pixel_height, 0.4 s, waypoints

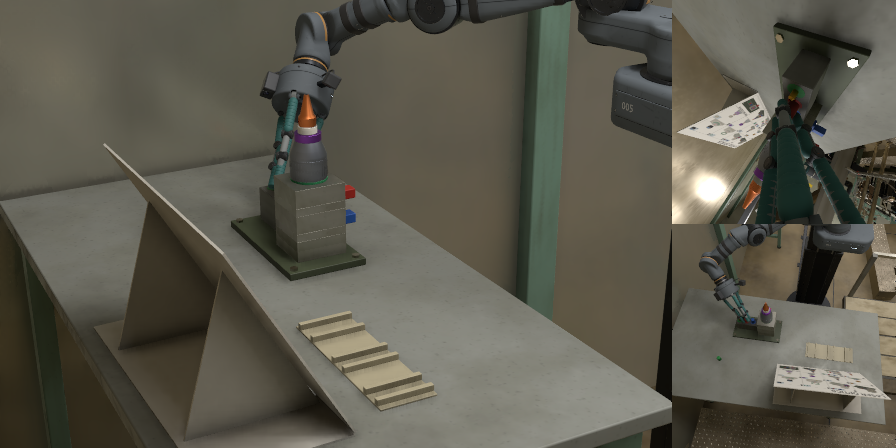R -101 621 1733, -21 64 -74, 17 77 62, 22. Camera 719, -1 38 93, 100 2 0

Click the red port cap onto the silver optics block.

R281182090500500500478
